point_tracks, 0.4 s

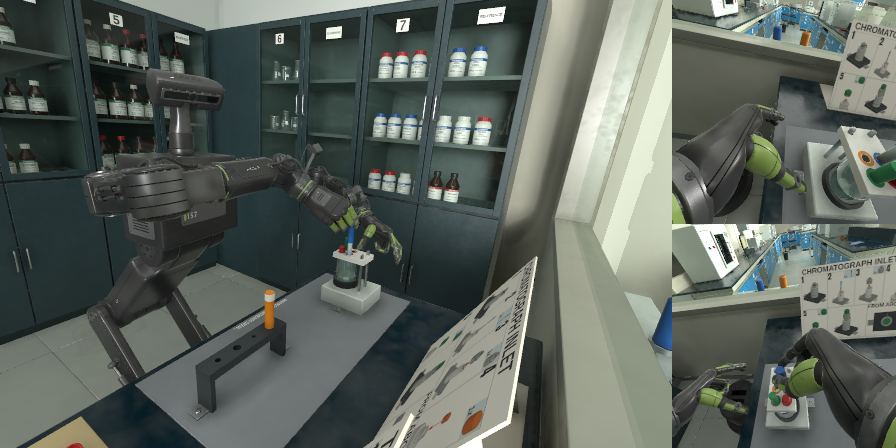R 39 0 830, 48 58 66, 67 25 -70, 4, tips 16 32 125, 16 58 125, 7 44 66, -10 42 59, -21 40 54. L 121 94 958, -21 86 -47, -97 -13 19, 96, tips 15 12 123, 24 -106 124, 6 -106 125, -10 -40 66, -21 -39 60. Base. Camera 1310, 7 -96 -29
0: (327.0, 193.2, 0.750)
1: (346.8, 221.8, 0.838)
2: (353.4, 224.1, 0.821)
3: (0.016, 0.032, 0.125)
4: (0.016, 0.058, 0.125)
5: (0.007, 0.044, 0.066)
6: (-0.010, 0.042, 0.059)
7: (-0.021, 0.040, 0.054)
10: (381.3, 220.3, 1.015)
11: (356.5, 251.9, 0.969)
12: (395.4, 257.6, 0.947)
13: (0.015, 0.012, 0.123)
14: (0.024, -0.106, 0.124)
15: (0.006, -0.106, 0.125)
16: (-0.010, -0.040, 0.066)
17: (-0.021, -0.039, 0.060)
base: (0.000, 0.000, 0.000)

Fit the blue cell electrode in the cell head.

0: (326.4, 203.8, 0.758)
1: (346.6, 231.3, 0.844)
2: (352.0, 233.4, 0.830)
3: (0.017, 0.037, 0.123)
4: (0.017, 0.053, 0.124)
5: (0.006, 0.044, 0.066)
6: (-0.010, 0.041, 0.059)
10: (381.2, 220.1, 1.014)
11: (356.4, 251.7, 0.969)
12: (395.3, 257.4, 0.947)
13: (0.015, 0.013, 0.123)
14: (0.024, -0.107, 0.124)
15: (0.006, -0.107, 0.126)
